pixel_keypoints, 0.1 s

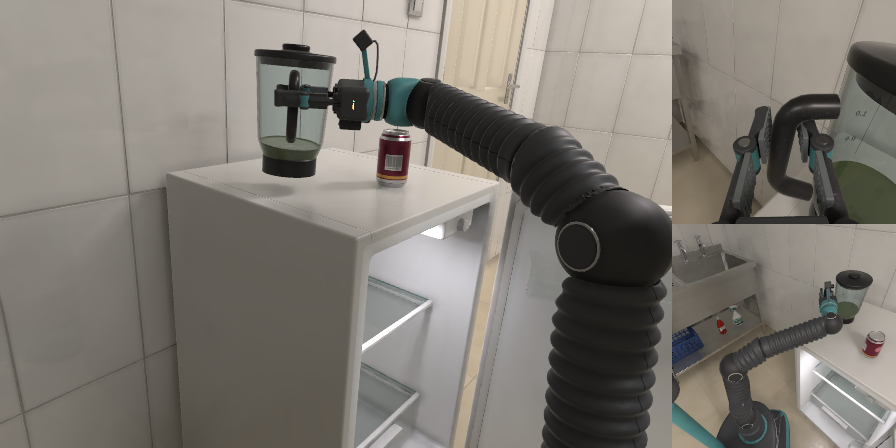R -83 -208 760, -100 -5 -4, -1 -49 87, 22. Camera 1095, 6 -94 -33

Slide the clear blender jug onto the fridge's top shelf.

R548313467471309486473304460
